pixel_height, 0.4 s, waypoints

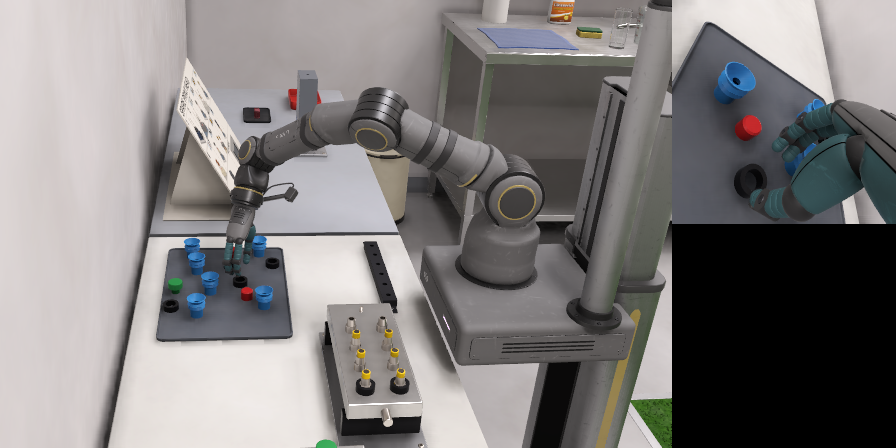R -145 763 1327, 0 100 0, -34 0 -94, 37, tips 13 15 105, 20 64 105, 6 64 105. Base. Camera 812, 2 45 89, 100 -5 0

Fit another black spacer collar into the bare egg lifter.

R239275022500500500495t500504500i500497500m500497500 B500500500
